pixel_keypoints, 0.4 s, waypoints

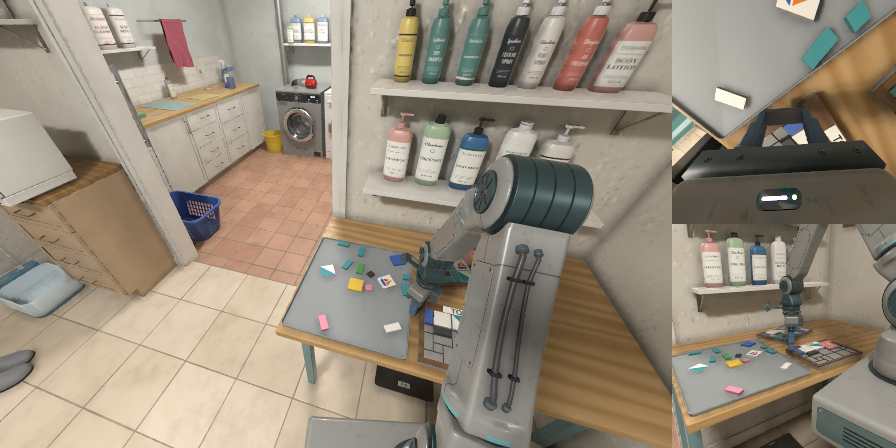R 256 255 786, 0 78 63, 75 -41 51, 49. Base. Camera 749, 0 -78 -62

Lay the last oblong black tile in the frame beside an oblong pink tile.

R627609432604649453623642422 B500500500
